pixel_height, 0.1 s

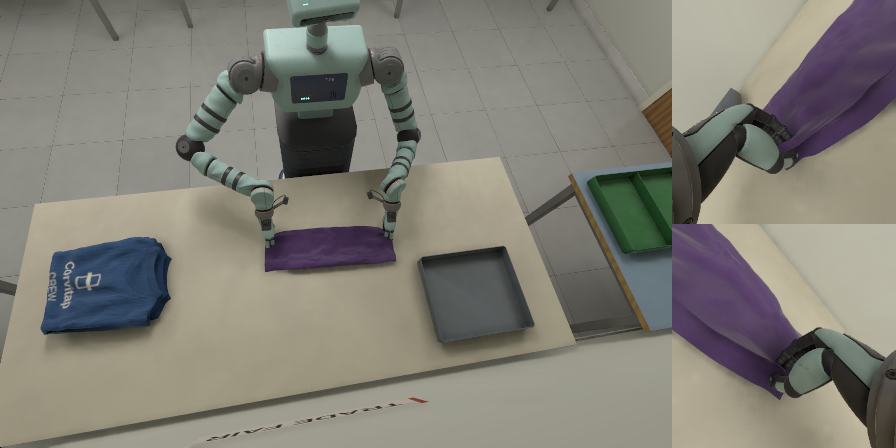R -167 1191 447, 1 100 -5, 7 -5 -100, 15, tips 13 28 102, 17 54 104, 3 59 104. L 266 1190 489, 1 100 -6, -11 6 99, 15, tips 13 -28 102, 18 -53 103, 3 -58 104. Base. Camera 1202, 6 92 40, 100 -6 0

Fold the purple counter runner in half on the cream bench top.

R271240010499500500485t501511496i500491497m500494499 L384232012500500500485t502489497i500509498m500506499 B500500500
